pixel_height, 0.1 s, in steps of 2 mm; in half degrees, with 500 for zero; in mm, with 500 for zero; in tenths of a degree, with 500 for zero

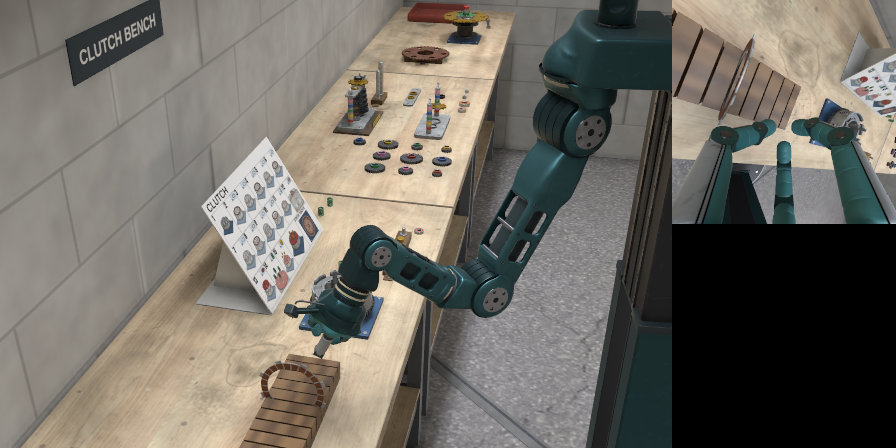R -37 902 1226, -28 85 45, 36 -35 87, 22, tips 0 -20 153, 17 10 153, -17 10 153. Base. Camera 1905, -1 47 88, 100 2 0

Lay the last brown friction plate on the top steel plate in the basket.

R313348506501505498500t500500500i500500500m500500500
